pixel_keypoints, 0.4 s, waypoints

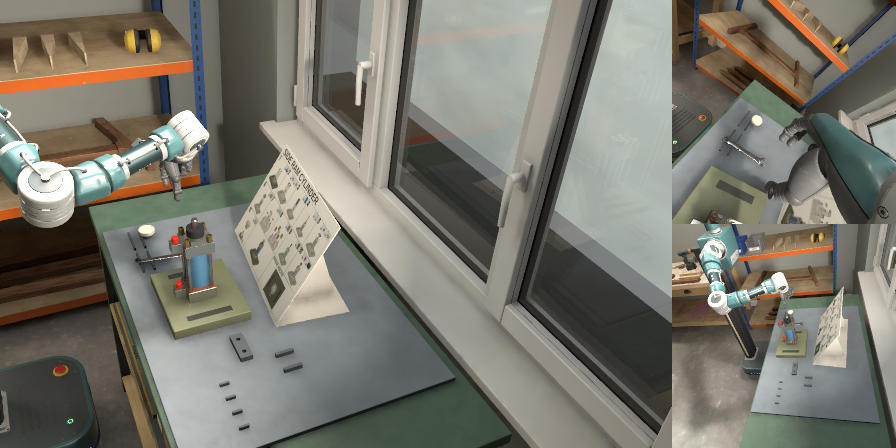R -391 -87 1629, -7 83 55, -43 -53 73, 60, tips 15 10 124, 23 85 126, 6 84 125, -10 40 66, -21 39 59. Base. Camera 1920, 6 -83 -56

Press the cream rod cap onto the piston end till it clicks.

R314383574323457571314433572t500500500i500500500m500501500r500500500l499500499 B500500500
